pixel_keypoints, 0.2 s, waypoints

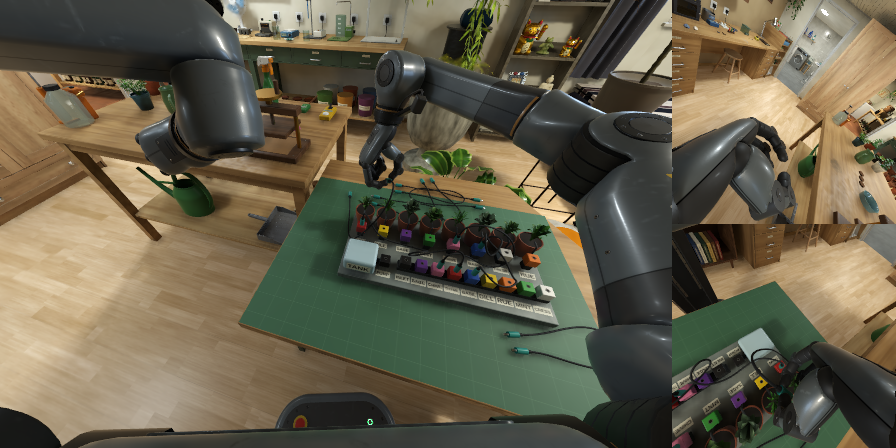R 129 -103 551, 51 67 54, -86 44 26, 0, tips 18 35 107, 25 57 109, 6 45 63, -14 43 56. L -254 -150 386, -21 -39 90, 90 -43 3, 5, tips 17 -31 108, 25 -61 109, 6 -44 75, -13 -40 66. Base. Head -1 47. Camera 527, 0 -68 -74

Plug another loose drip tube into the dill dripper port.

R529378479556431496548442489t501509497i499488492m500500501r500500500 L317375499357366499347373499t500500500i501500500m500500500r500500500 B500500500
